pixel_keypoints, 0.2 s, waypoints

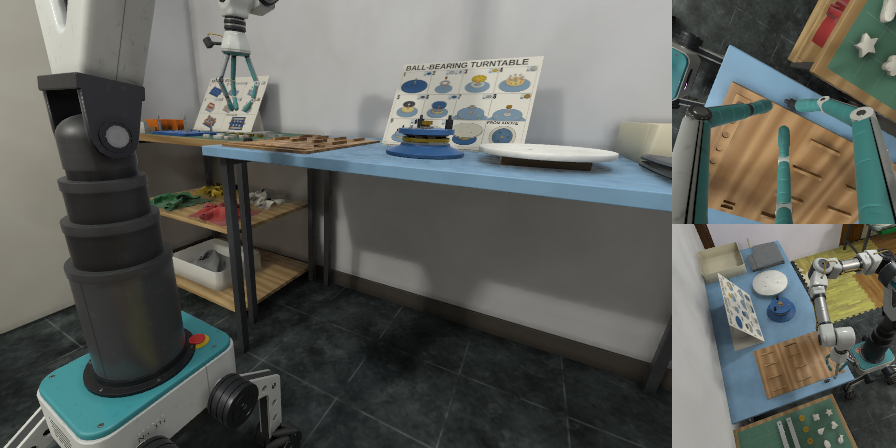R -305 -364 992, -9 91 40, 53 -30 79, 32, tips 0 -23 200, 20 11 200, -19 11 200. Base. Camera 879, 2 -94 -33

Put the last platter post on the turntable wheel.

R398261505396326505411322512t500500500i500500500m500500500 B500500500
